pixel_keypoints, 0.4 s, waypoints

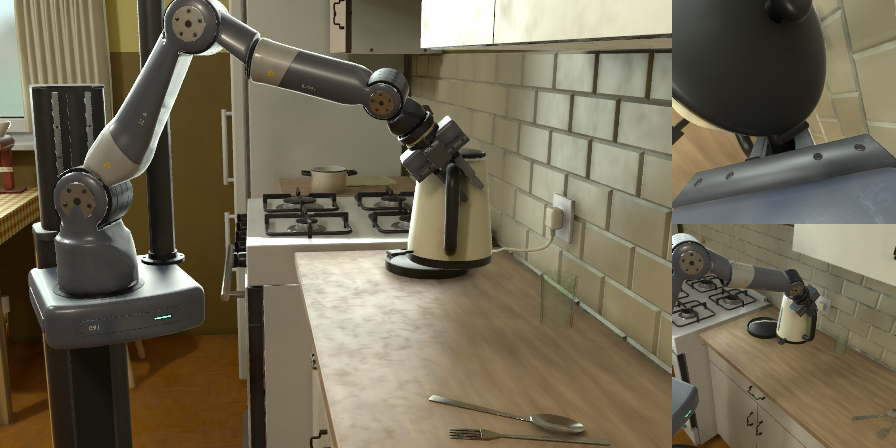R 232 -61 1278, 67 69 27, 74 -64 -20, 24. Camera 446, 0 -98 -22

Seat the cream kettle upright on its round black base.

R571362599607434595615425599
